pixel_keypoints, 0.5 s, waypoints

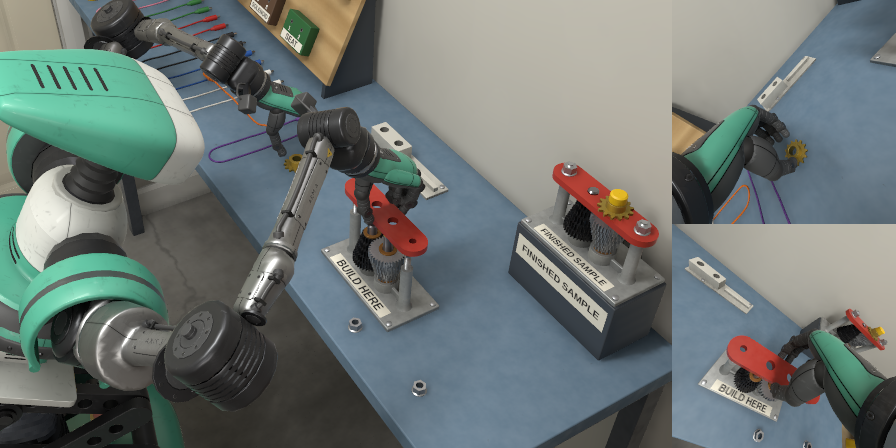R 72 -21 1296, 0 74 67, 86 -34 38, 39, tips 15 20 124, 23 74 126, 6 74 125, -10 43 56, -22 42 51. L -72 -137 1572, 4 73 68, -97 20 -16, 34, tips 15 -22 124, 21 -71 125, 4 -71 125, -12 -72 122, -28 -74 109. Base. Camera 1001, 1 -74 -67

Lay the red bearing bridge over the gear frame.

R547392503532495506556480501t501515497i499492499m500492498r500500500l500500500 L454301500t500500500i500500500m500499500r500500500l500500500 B500500500
